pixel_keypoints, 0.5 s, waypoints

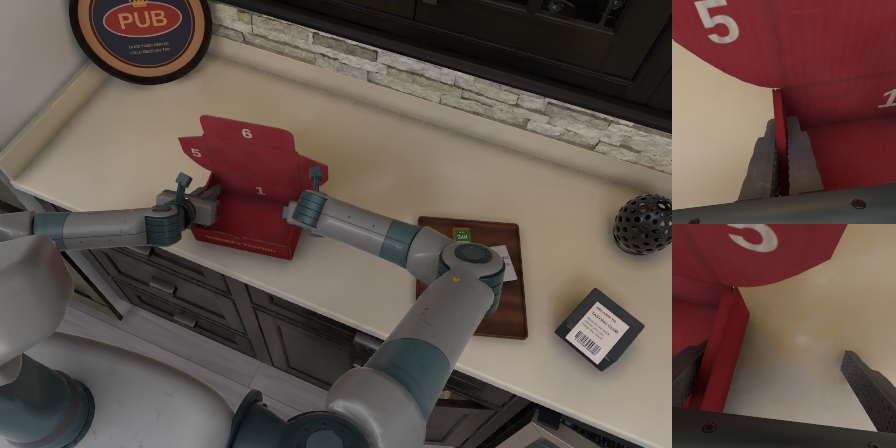R -30 -7 1329, 5 7 100, 99 12 -6, 127. L -301 -85 1354, 19 -35 92, 97 20 -12, 8. Base. Camera 1151, -1 -52 -85

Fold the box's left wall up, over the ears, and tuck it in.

R482489504455490504518500502 L357478509381451506373449506 B500500500
